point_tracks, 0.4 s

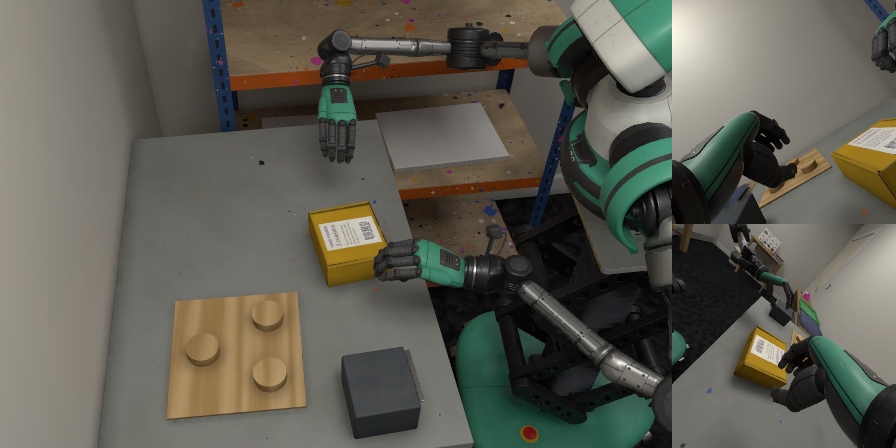R 17 -150 1436, -2 87 50, 10 50 -86, 30, tips 15 24 125, 21 69 125, 4 69 125, -13 70 122, -27 72 109. L 93 80 1238, -80 31 51, 58 58 57, 31, tips 14 -24 125, 21 -70 125, 4 -69 125, -12 -70 122, -27 -72 109. Base. Camera 1068, 0 -70 -71
0: (345.0, 96.6, 1.376)
1: (341.9, 146.7, 1.457)
2: (344.5, 156.5, 1.414)
3: (0.015, 0.024, 0.125)
4: (0.021, 0.069, 0.125)
5: (0.004, 0.069, 0.125)
6: (-0.013, 0.070, 0.122)
7: (-0.027, 0.072, 0.109)
10: (445.7, 248.2, 1.176)
11: (394.2, 274.9, 1.252)
12: (379.1, 259.6, 1.223)
13: (0.014, -0.024, 0.125)
14: (0.021, -0.070, 0.125)
15: (0.004, -0.069, 0.125)
16: (-0.012, -0.070, 0.122)
17: (-0.027, -0.072, 0.109)
base: (0.000, 0.000, 0.000)

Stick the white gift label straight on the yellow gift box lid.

done
